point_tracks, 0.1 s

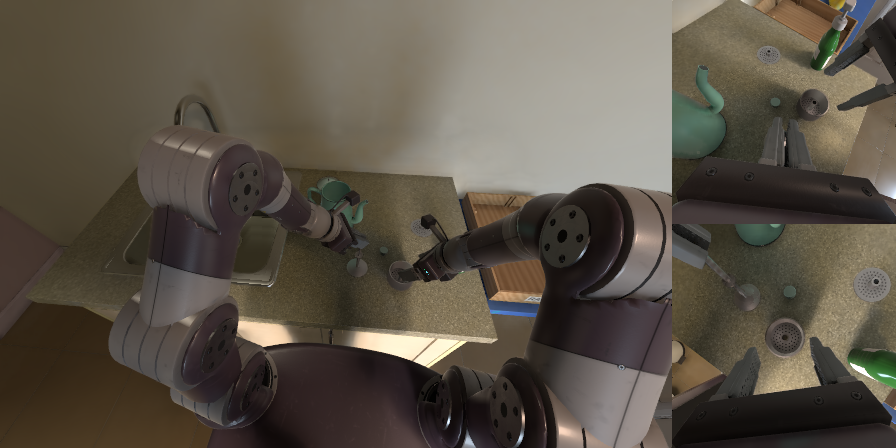R 204 111 679, -26 30 92, 77 -50 39, 70. L 67 44 686, 64 28 72, 33 74 -58, 8. Base. Camera 709, 0 -62 -78
0: (443.5, 257.6, 0.569)
1: (401.9, 276.0, 0.661)
2: (424.8, 256.4, 0.696)
10: (330.7, 227.6, 0.599)
11: (362.5, 244.0, 0.677)
12: (358.3, 235.8, 0.694)
base: (0.000, 0.000, 0.000)

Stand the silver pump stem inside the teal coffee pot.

0: (443.4, 257.6, 0.568)
1: (401.9, 276.0, 0.661)
2: (424.7, 256.4, 0.696)
10: (330.6, 227.3, 0.598)
11: (361.9, 242.5, 0.679)
12: (358.9, 236.6, 0.690)
